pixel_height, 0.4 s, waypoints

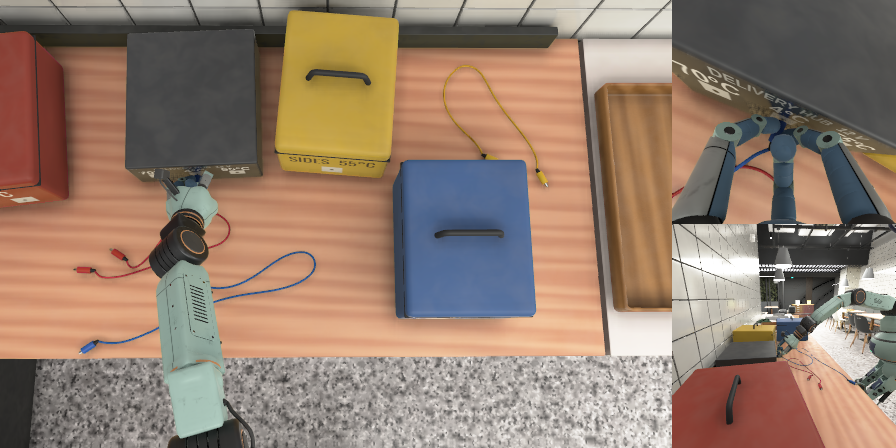R -261 1137 300, -5 71 70, 100 7 1, 12, tips 0 -14 143, -4 7 140, 18 -11 95. Base. Camera 1192, 1 98 18, 100 -2 0

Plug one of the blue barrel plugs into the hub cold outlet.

R199180053499502499506t500489500i509499506m500500500 B500500500
